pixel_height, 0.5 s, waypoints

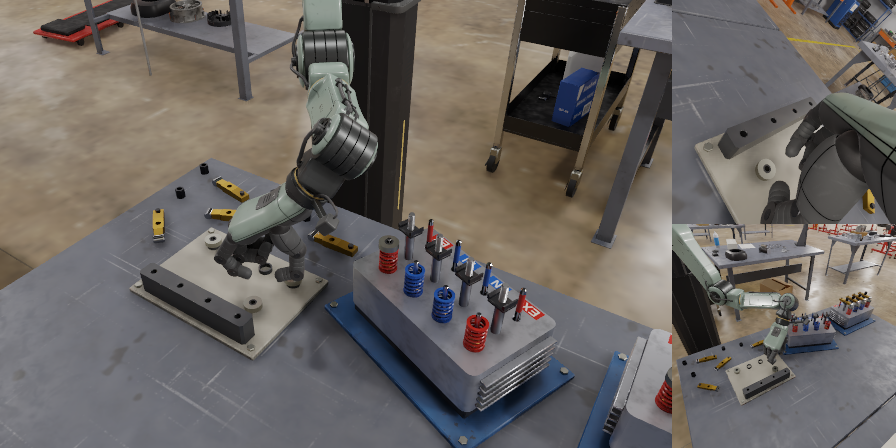R -115 631 686, 0 100 0, -99 0 12, 20, tips 22 29 129, 22 84 131, 8 53 89, -14 49 80. Base. Camera 703, 0 61 79, 100 1 0

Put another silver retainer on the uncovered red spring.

R252297027500526500501t500500500i500500500m500500500r500500500
